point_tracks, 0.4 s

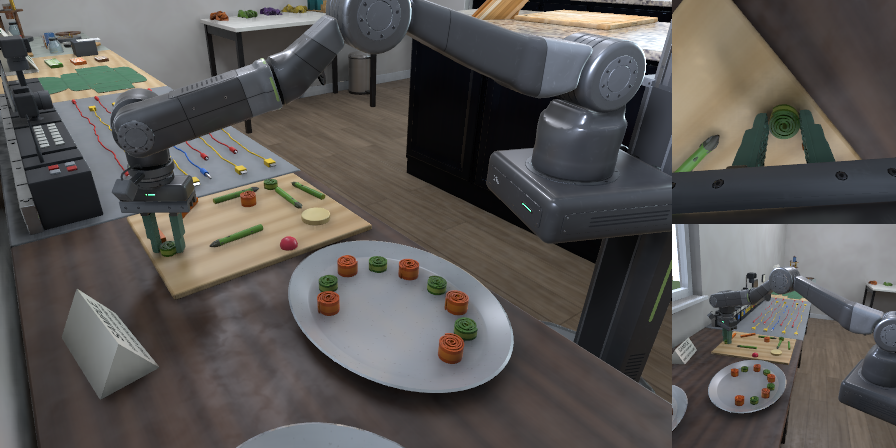R -289 35 840, 2 87 48, -100 1 4, 30. Camera 461, -2 -87 -49
0: (153.3, 179.6, 0.782)
1: (181.7, 243.3, 0.839)
2: (153.2, 243.4, 0.841)

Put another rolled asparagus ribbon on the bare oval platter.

0: (151.2, 172.7, 0.776)
1: (179.0, 237.3, 0.833)
2: (152.2, 237.4, 0.835)
